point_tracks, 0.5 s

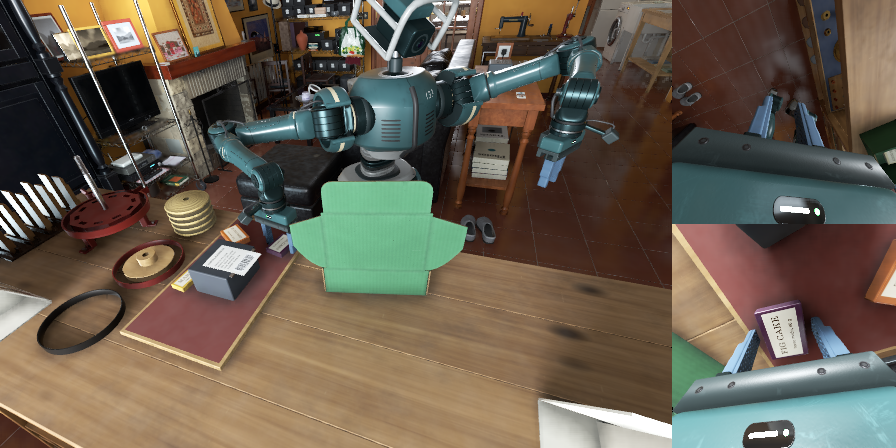R -151 55 912, 6 81 59, -85 -26 45, 73. L 536 -114 835, 6 80 60, -81 39 -44, 32. Base. Camera 1450, -6 -80 -59
0: (272.9, 206.5, 0.841)
1: (293.6, 247.8, 0.891)
2: (267.6, 238.0, 0.933)
10: (563.6, 132.4, 0.764)
11: (541.4, 181.5, 0.824)
12: (552.2, 174.8, 0.847)
base: (0.000, 0.000, 0.000)

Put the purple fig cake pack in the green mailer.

0: (272.4, 206.3, 0.840)
1: (290.5, 246.3, 0.895)
2: (270.3, 238.9, 0.927)
10: (563.6, 132.4, 0.764)
11: (541.3, 181.5, 0.824)
12: (552.2, 174.8, 0.847)
